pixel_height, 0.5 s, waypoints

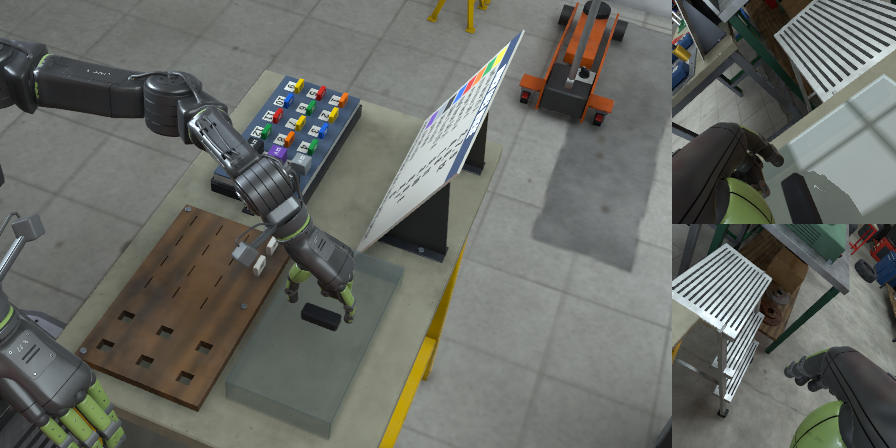R -226 856 493, 0 100 0, 90 0 -45, 96, tips 15 -12 123, 21 106 124, 4 106 125, -13 107 122, -28 104 102. L 54 1066 813, 0 100 1, -93 0 37, 51, tips 15 -2 124, 15 -92 125, 6 -44 74, -10 -40 66, -21 -39 60. Camera 1138, 5 73 68, 100 -7 0

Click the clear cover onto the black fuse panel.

R068413282500500500500 L321305072500500500501t500500500i501500499m500500500r500500499l500500500
